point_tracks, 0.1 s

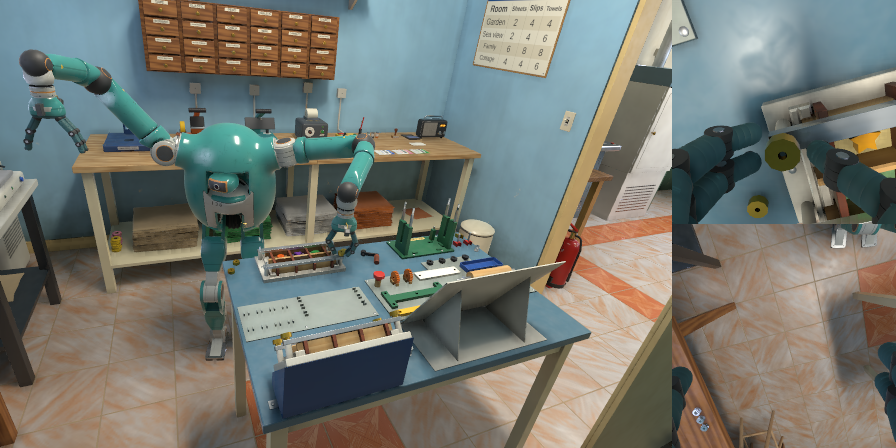R -850 -235 1175, -9 89 45, 98 0 19, 126, tips 0 -75 146, 12 74 147, -12 74 147. L 19 100 1423, -9 89 45, -99 -5 -9, 31, tips 0 25 145, 12 -23 146, -12 -24 146. Base. Camera 805, 9 -89 -45
0: (45.3, 105.0, 1.121)
1: (27.8, 144.5, 1.161)
2: (81.7, 146.5, 1.189)
3: (0.000, -0.075, 0.146)
4: (0.012, 0.074, 0.147)
5: (-0.012, 0.074, 0.147)
10: (343.5, 221.2, 1.368)
11: (333.4, 249.9, 1.420)
12: (347.2, 250.5, 1.425)
13: (0.000, 0.025, 0.145)
14: (0.012, -0.023, 0.146)
15: (-0.012, -0.024, 0.146)
base: (0.000, 0.000, 0.000)

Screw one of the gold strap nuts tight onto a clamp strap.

0: (45.3, 104.9, 1.121)
1: (27.7, 144.5, 1.161)
2: (81.6, 146.5, 1.189)
10: (343.9, 221.0, 1.370)
11: (334.7, 251.6, 1.410)
12: (346.4, 248.7, 1.437)
14: (0.012, -0.024, 0.146)
